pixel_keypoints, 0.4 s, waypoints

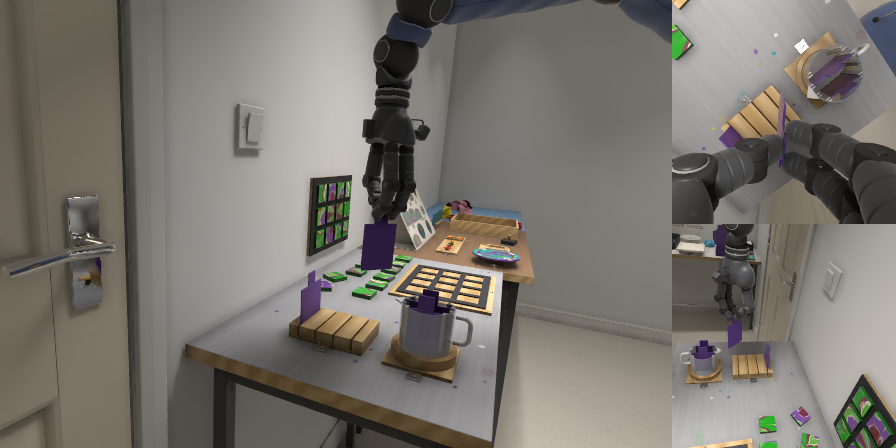R 85 -29 720, -7 98 16, 39 18 -90, 0, tips 0 -11 176, 15 9 177, -15 9 178. Camera 359, 6 -98 -18

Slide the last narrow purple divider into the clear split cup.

R587379481579480480580482477t500510495i500494497m500492496
